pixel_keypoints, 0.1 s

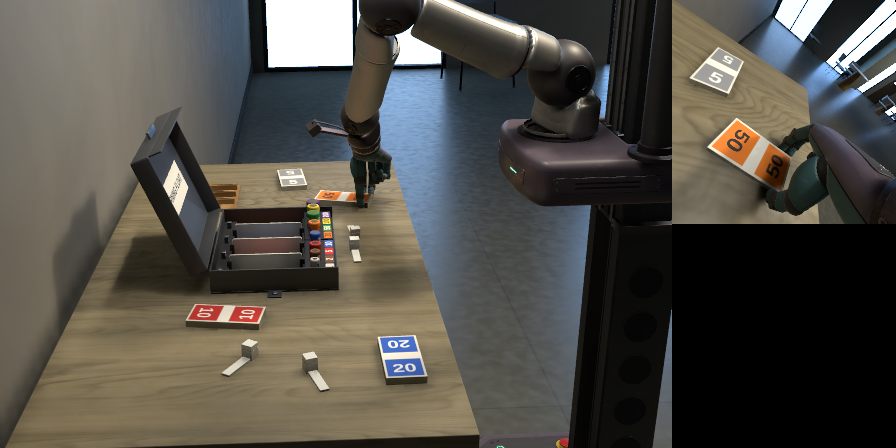R 60 -61 1915, 1 93 37, 22 -36 91, 56, tips 15 11 124, 24 83 126, 7 82 125, -10 40 66, -21 39 60. Base. Camera 671, -1 -93 -37

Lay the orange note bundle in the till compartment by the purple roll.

R527377500524464504530451497t500509499i500496499m500495499r500500499l500500499 B500500500
